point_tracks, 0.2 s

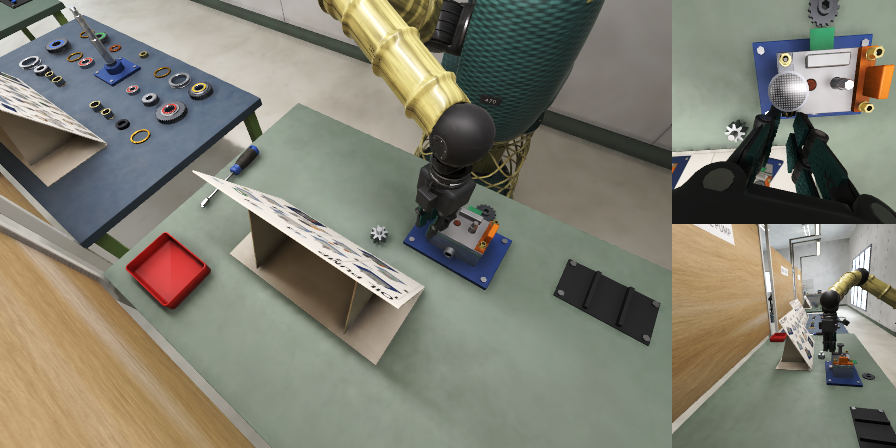R 197 -5 646, 9 52 85, 54 69 -48, 19. Base. Camera 674, -8 -52 -85
0: (444.0, 183.8, 0.544)
1: (425.4, 214.2, 0.655)
2: (438.4, 227.5, 0.637)
base: (0.000, 0.000, 0.000)

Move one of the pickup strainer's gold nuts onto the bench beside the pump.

0: (443.6, 185.7, 0.549)
1: (425.2, 215.6, 0.660)
2: (438.2, 228.7, 0.642)
